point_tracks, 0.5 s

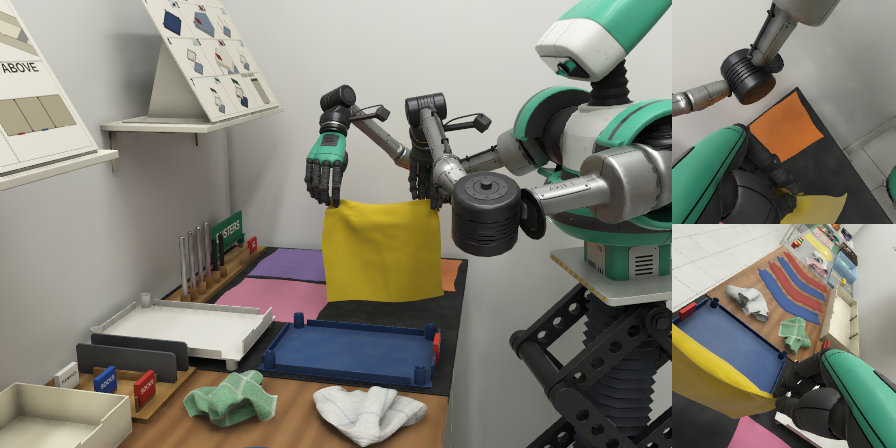R -2 -54 1407, 0 97 25, -21 24 -95, 0, tips 16 57 121, 23 67 126, 3 63 124, -12 60 122, -28 62 109. L 202 -44 1357, 1 97 25, -22 25 -94, 0, tips 12 -37 123, 21 -46 124, 3 -47 126, -13 -47 121, -28 -49 109. Base. Camera 556, 0 -97 -25
0: (333.7, 140.0, 1.377)
1: (335.0, 196.4, 1.417)
2: (333.0, 198.3, 1.398)
3: (0.016, 0.057, 0.121)
4: (0.023, 0.067, 0.126)
5: (0.003, 0.063, 0.124)
6: (-0.012, 0.060, 0.122)
7: (-0.028, 0.062, 0.109)
10: (436.5, 141.7, 1.327)
11: (434.6, 202.2, 1.347)
12: (435.4, 200.1, 1.366)
13: (0.012, -0.037, 0.123)
14: (0.021, -0.046, 0.124)
15: (0.003, -0.047, 0.126)
16: (-0.013, -0.047, 0.121)
17: (-0.028, -0.049, 0.109)
base: (0.000, 0.000, 0.000)

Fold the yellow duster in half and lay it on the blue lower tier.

0: (323.7, 137.5, 1.339)
1: (324.7, 195.4, 1.379)
2: (322.5, 197.5, 1.360)
3: (0.021, 0.087, 0.100)
4: (0.020, 0.043, 0.117)
5: (0.004, 0.055, 0.120)
6: (-0.012, 0.061, 0.122)
7: (-0.027, 0.063, 0.109)
10: (428.4, 139.4, 1.289)
11: (426.6, 201.7, 1.309)
12: (427.6, 199.5, 1.328)
13: (0.020, -0.073, 0.103)
14: (0.018, -0.025, 0.113)
15: (0.005, -0.035, 0.119)
